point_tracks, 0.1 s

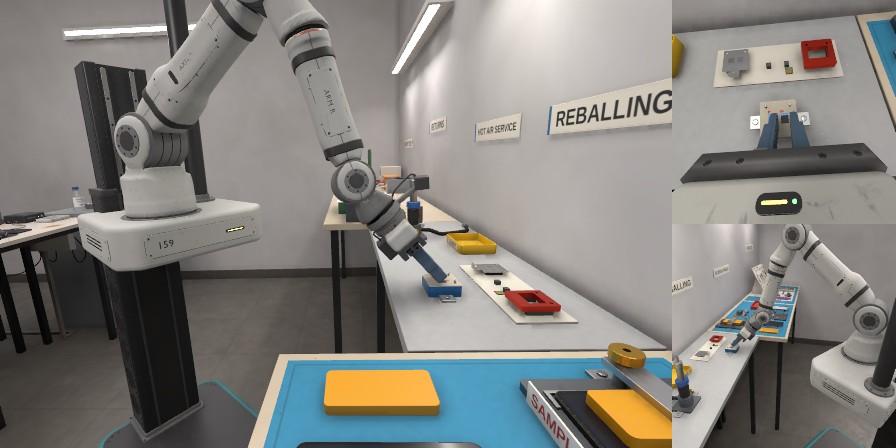R 183 88 585, 69 71 12, -4 21 -98, 16. Camera 1056, -3 -98 -21
0: (391.5, 224.1, 0.570)
1: (432.9, 267.7, 0.602)
2: (438.3, 274.7, 0.567)

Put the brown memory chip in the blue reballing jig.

0: (390.3, 223.4, 0.579)
1: (431.1, 266.6, 0.611)
2: (436.3, 273.4, 0.576)
